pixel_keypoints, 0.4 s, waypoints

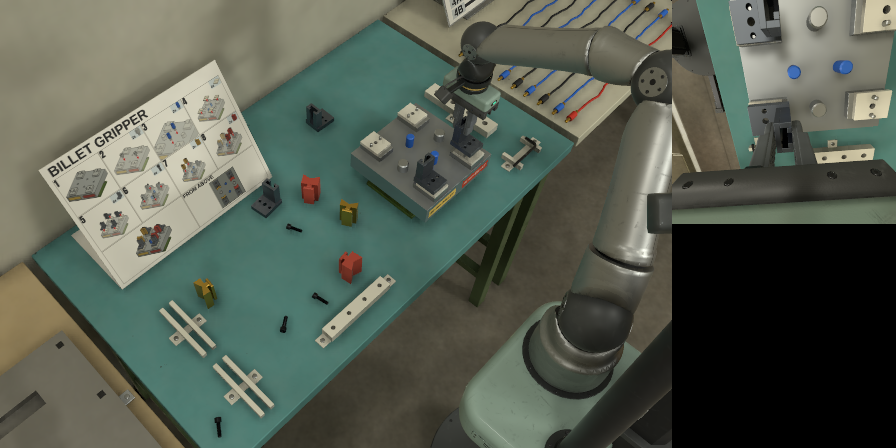R 270 -210 1451, 0 57 82, -71 -58 40, 18. Base. Camera 1251, 0 -57 -82

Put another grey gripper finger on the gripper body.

R636291501631356503623349498 B500500500
